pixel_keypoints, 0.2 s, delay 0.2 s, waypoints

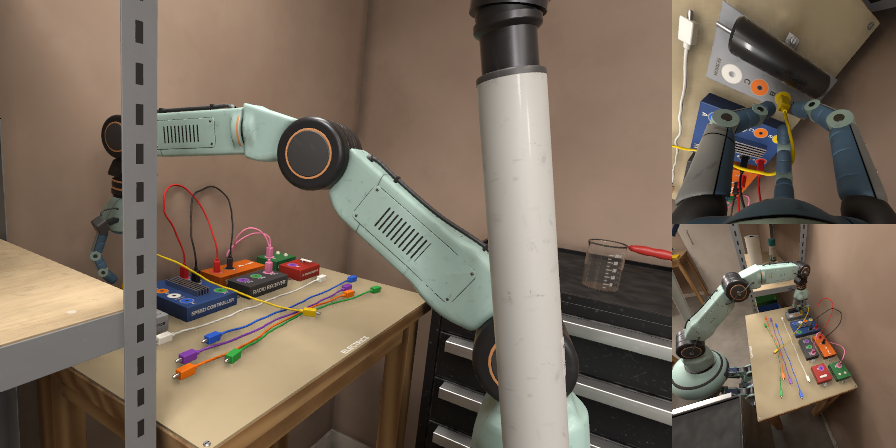R -386 94 818, -16 96 22, -83 -25 50, 24, tips 0 -20 147, 17 9 147, -18 11 146. Base. Camera 356, 8 -98 -19

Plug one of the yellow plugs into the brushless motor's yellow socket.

R322448500330548496314543490t500499500i501501500m502499501 B499501500
